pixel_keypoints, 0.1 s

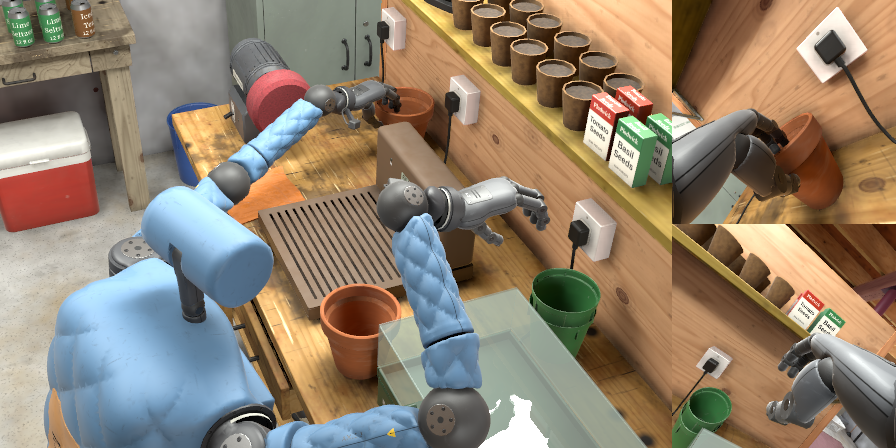R 272 2 1393, 54 52 66, 77 -62 -14, 46, tips 17 15 123, 26 78 125, 6 79 125, -15 79 121. L 121 -263 2188, 41 45 79, -63 77 -10, 39, tips 17 -20 123, 26 -75 125, 6 -77 124, -15 -76 121. Camera 1237, 0 -79 -61

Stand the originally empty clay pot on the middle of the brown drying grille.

R641436500656521500693479500t500500500i500499500m500499500r500500500 L530296500540353500557322501t500502500i500499500m500502500r500500500
